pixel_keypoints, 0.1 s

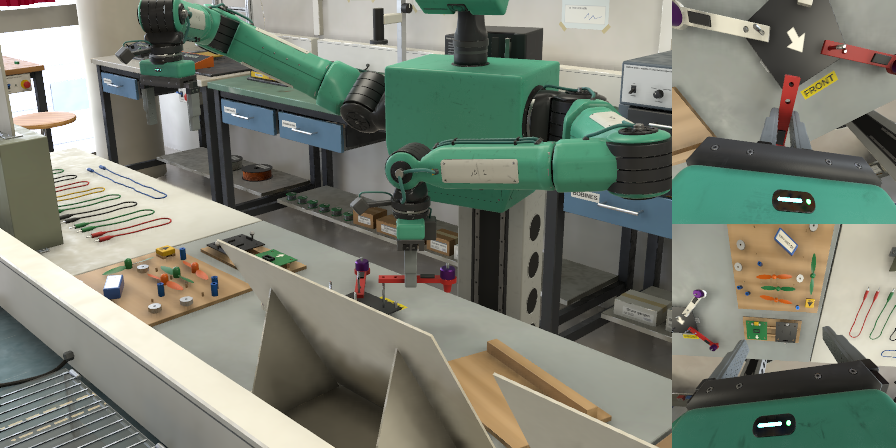R -326 -205 1685, 4 94 33, -81 -16 56, 110. L 135 97 1518, 3 94 34, 8 -34 94, 17. Base. Camera 680, -4 -94 -33

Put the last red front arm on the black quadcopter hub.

R331256500 L573488501573577496573584506
